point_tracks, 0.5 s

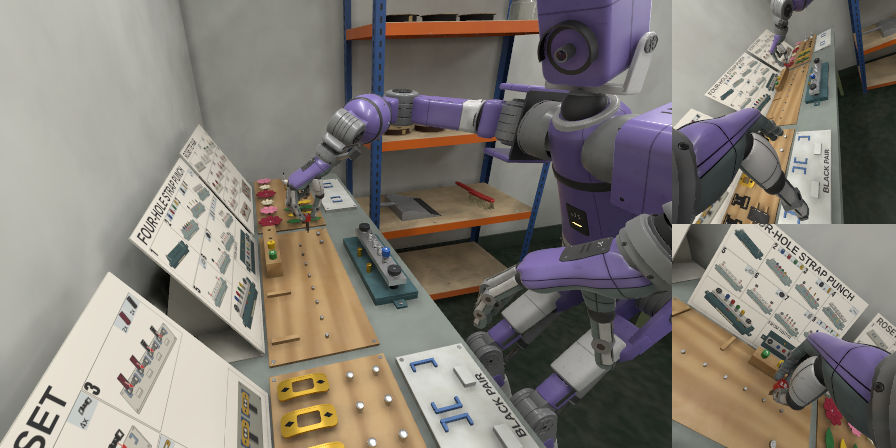R -71 -24 837, 2 89 45, -97 12 -19, 11, tips 15 33 124, 24 59 125, 6 59 125, -10 41 57. L 235 123 391, 3 89 45, 75 28 -60, 96, tips 15 12 123, 21 -106 124, 4 -106 125, -13 -107 122. Base. Camera 478, -3 -89 -45
0: (302.8, 165.5, 0.782)
1: (312.4, 212.4, 0.840)
2: (299.7, 213.9, 0.834)
3: (0.015, 0.033, 0.124)
4: (0.024, 0.059, 0.125)
5: (0.006, 0.059, 0.125)
6: (-0.010, 0.041, 0.057)
10: (571.8, 239.1, 0.337)
11: (603.3, 357.0, 0.356)
12: (489.6, 308.5, 0.426)
13: (0.015, 0.012, 0.123)
14: (0.021, -0.106, 0.124)
15: (0.004, -0.106, 0.125)
16: (-0.013, -0.107, 0.122)
base: (0.000, 0.000, 0.000)

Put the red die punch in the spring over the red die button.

0: (355.4, 169.7, 0.744)
1: (359.7, 218.8, 0.800)
2: (351.5, 219.9, 0.796)
3: (0.016, 0.044, 0.121)
4: (0.023, 0.054, 0.123)
5: (0.005, 0.054, 0.123)
6: (-0.010, 0.042, 0.056)
10: (571.8, 238.9, 0.337)
11: (603.4, 356.9, 0.356)
12: (489.6, 308.5, 0.426)
